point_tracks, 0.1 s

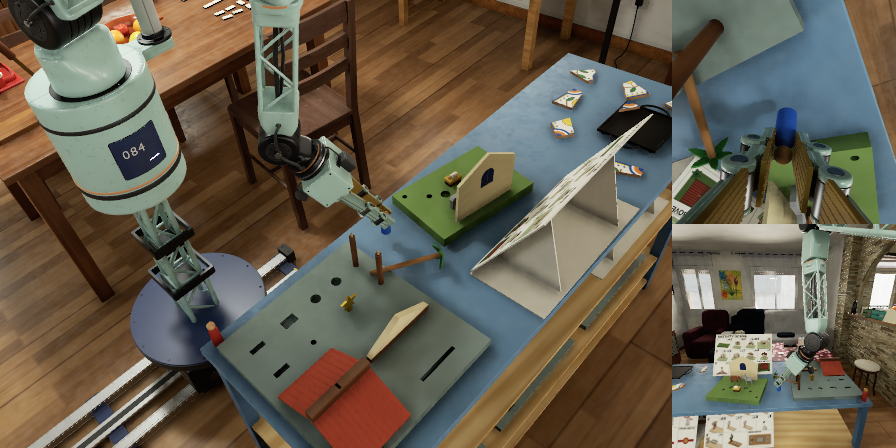R 109 -21 1362, 66 46 60, -14 -70 70, 20. Camera 1064, -11 -69 -72
0: (348.4, 189.4, 1.290)
1: (382.8, 220.2, 1.348)
2: (379.4, 208.5, 1.376)

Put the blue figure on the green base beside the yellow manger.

0: (348.4, 188.6, 1.288)
1: (382.0, 216.4, 1.353)
2: (380.3, 210.6, 1.367)
